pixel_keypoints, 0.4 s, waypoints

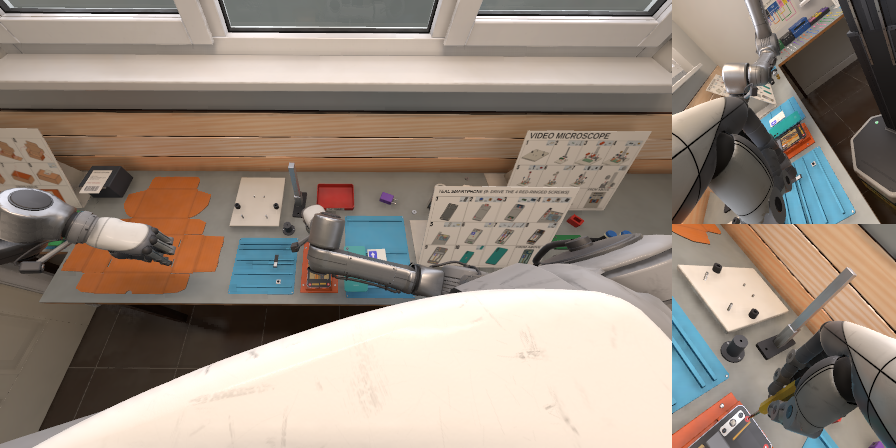R -73 23 808, 1 46 89, -37 -82 43, 4, tips 17 38 134, 26 58 135, 8 59 135, -11 38 70. L -407 88 591, 17 49 85, -99 8 15, 0, tips 23 -48 87, 19 -52 135, 6 -47 80, -11 -44 71. Base. Head -18 60. Camera 829, 0 -50 -87

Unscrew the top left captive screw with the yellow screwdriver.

R473483504478513506477507501t503517494i498491497m499489495r500500500 L283521499327554500334553500t500500500i499500500m500500500r500500500 B500500500 E501500
